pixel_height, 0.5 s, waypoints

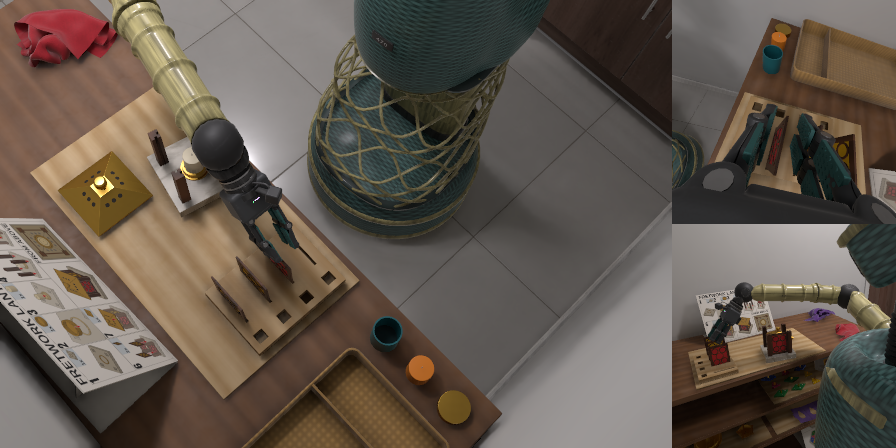R -30 1339 509, 45 75 -48, -74 1 -68, 30. Camera 1506, 5 92 38, 100 -6 0

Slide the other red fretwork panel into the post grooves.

R279253119500500500500
